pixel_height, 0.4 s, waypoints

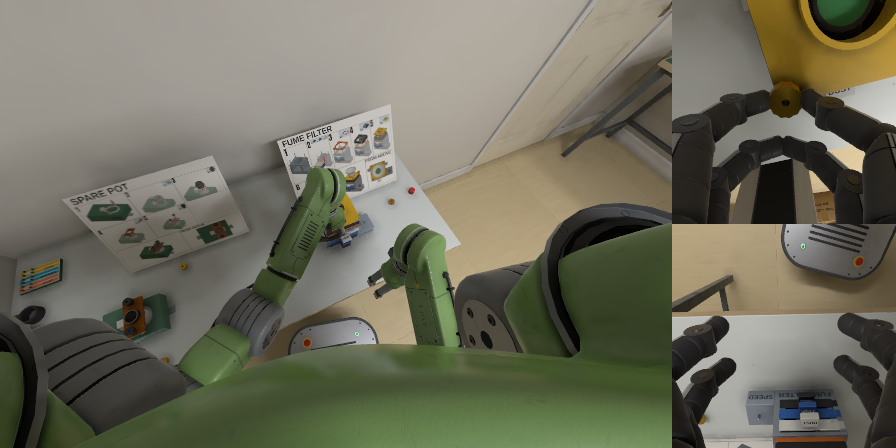R 153 685 167, 0 100 0, -91 0 -41, 79, tips 18 -48 147, 18 47 146, -18 48 147, -18 -48 147. L -24 705 319, 0 100 0, 99 0 12, 17, tips 21 17 146, 18 -16 146, -18 -5 141, -18 4 141. Base. Camera 863, 0 89 45, 100 0 0

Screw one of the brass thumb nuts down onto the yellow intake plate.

R391280179500500500501t500500500i500500500m500500500r500500500 L328233158500502500484t498480491i501530485m500520488r500480488 B500500500
